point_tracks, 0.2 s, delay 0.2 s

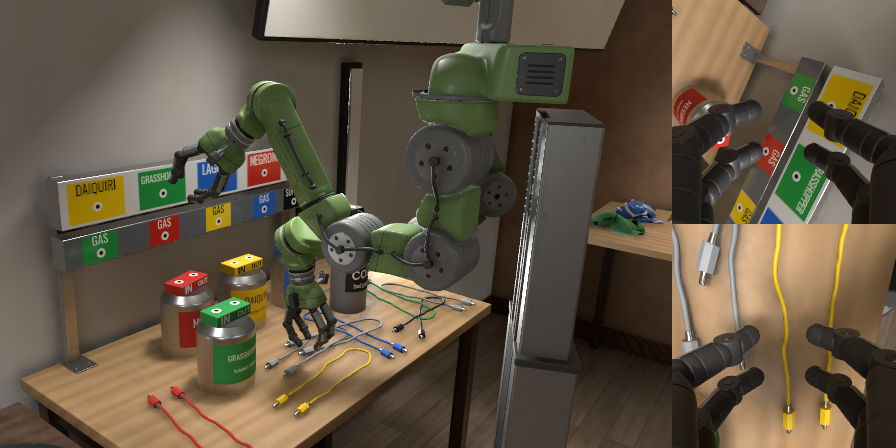R -55 268 1453, 13 95 30, 84 5 -53, 34, tips 18 -25 147, 18 25 146, -18 25 146, -18 -25 146. L -302 -79 1272, -72 59 37, -68 -72 -17, 33, tips 18 25 147, 18 -25 146, -18 -25 146, -18 24 146. Base. Camera 767, 4 -96 -28
0: (303.7, 291.3, 1.417)
1: (301.7, 336.8, 1.467)
2: (320.8, 340.3, 1.438)
3: (0.018, -0.025, 0.147)
4: (0.018, 0.025, 0.146)
5: (-0.018, 0.025, 0.146)
6: (-0.018, -0.025, 0.146)
10: (224.9, 146.6, 1.227)
11: (177.0, 174.5, 1.267)
12: (195.8, 193.5, 1.277)
13: (0.018, 0.025, 0.147)
14: (0.018, -0.025, 0.146)
15: (-0.018, -0.025, 0.146)
16: (-0.018, 0.024, 0.146)
base: (0.000, 0.000, 0.000)

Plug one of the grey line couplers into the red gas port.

0: (304.0, 291.4, 1.416)
1: (301.8, 336.8, 1.466)
2: (321.2, 340.4, 1.437)
3: (0.018, -0.025, 0.146)
10: (225.2, 146.5, 1.226)
11: (177.2, 174.3, 1.266)
12: (196.1, 193.4, 1.275)
16: (-0.018, 0.025, 0.146)
base: (0.024, -0.059, 0.014)
